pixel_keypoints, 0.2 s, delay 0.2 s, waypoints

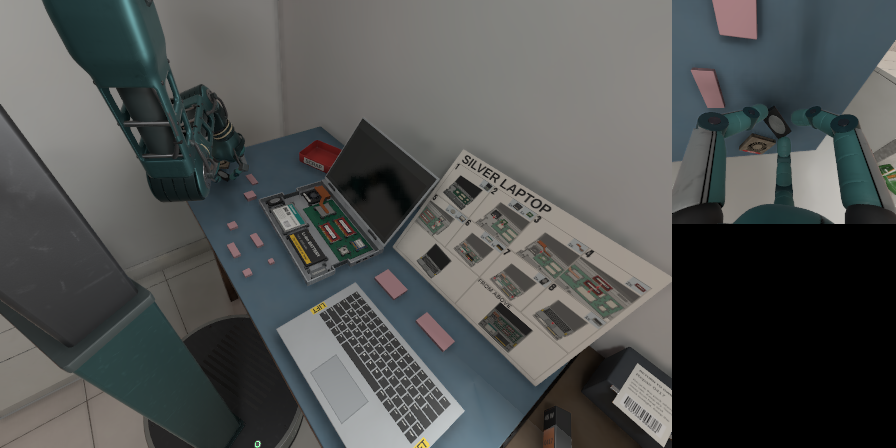R -340 -148 905, -38 56 74, -91 -7 -41, 38, tips 0 -31 153, 16 9 149, -27 16 153. Base. Camera 1419, 8 -69 -72

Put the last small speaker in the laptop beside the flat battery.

R410386503412420513398409529t500510497i500500500m512494496 B500500500
